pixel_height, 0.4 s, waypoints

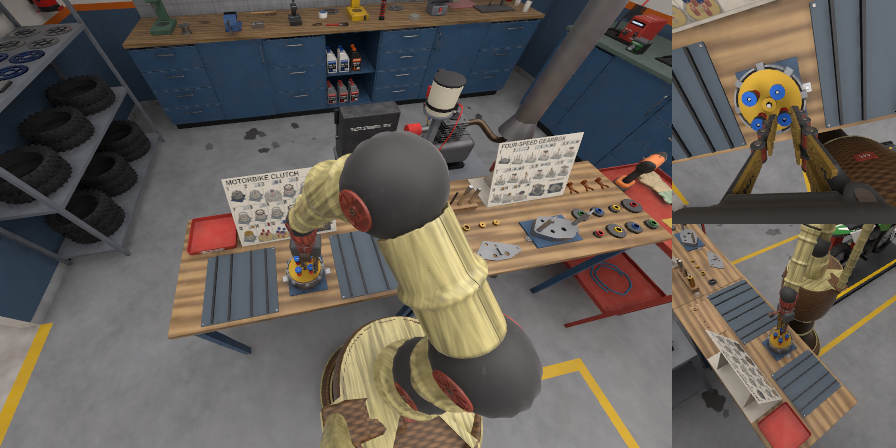R -90 804 362, 0 100 0, 100 0 0, 21. Base. Camera 925, 0 83 56, 100 0 0

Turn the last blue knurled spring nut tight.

R309264122500582500491
